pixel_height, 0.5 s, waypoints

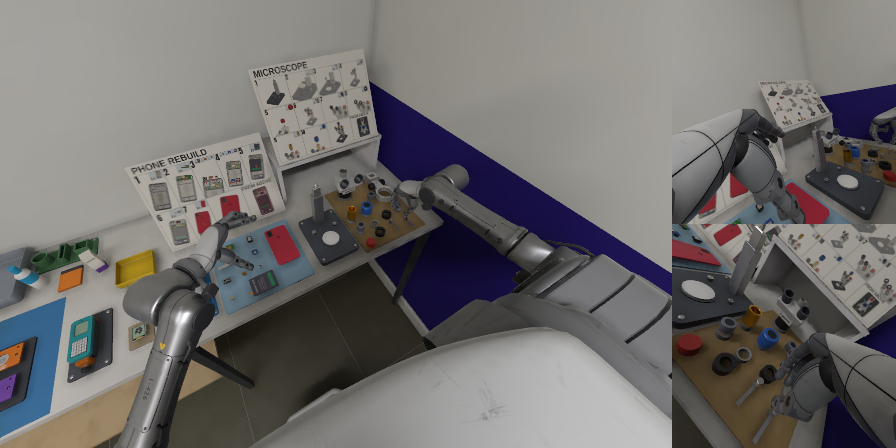R 237 665 624, 3 100 7, -69 -3 72, 23, tips 15 31 134, 26 70 135, 7 70 135, -11 43 72. L -217 519 373, 48 73 48, 9 50 -86, 104, tips 9 10 133, 25 -112 135, 7 -113 135, -11 -113 131. Base. Head -29 50. Camera 742, 0 77 64, 100 0 0

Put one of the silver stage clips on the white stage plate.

R406209061496499499499t500500500i500500500m501500500r500500500 L249241222 B500500500 E501500
